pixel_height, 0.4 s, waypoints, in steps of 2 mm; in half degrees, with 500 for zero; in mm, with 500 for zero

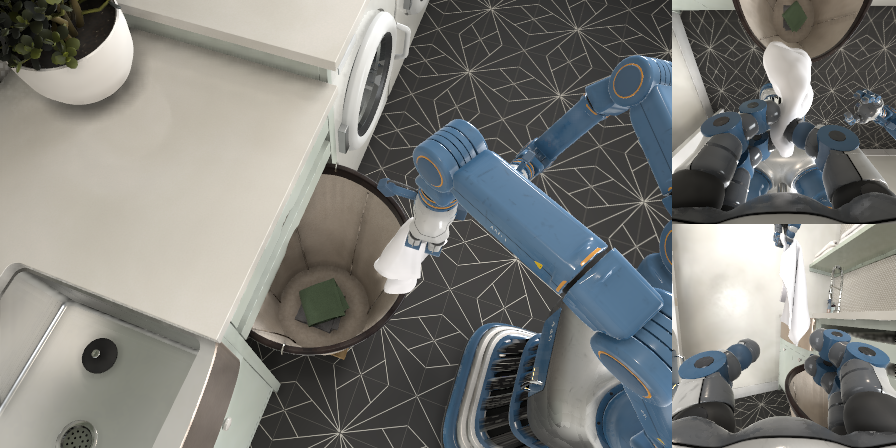R 303 1060 557, -64 -34 -69, -73 0 68, 45, tips 0 -35 116, 15 33 118, -15 32 117. L 121 799 366, 0 100 0, 31 0 95, 2, tips 0 11 113, 20 -12 115, -13 -15 116. Camera 1898, -3 90 43, 100 4 0

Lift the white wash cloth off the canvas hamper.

R491197419501500500500t500501499i500501500m500500500 L433221558499487499498t500491494i495507496m499509495
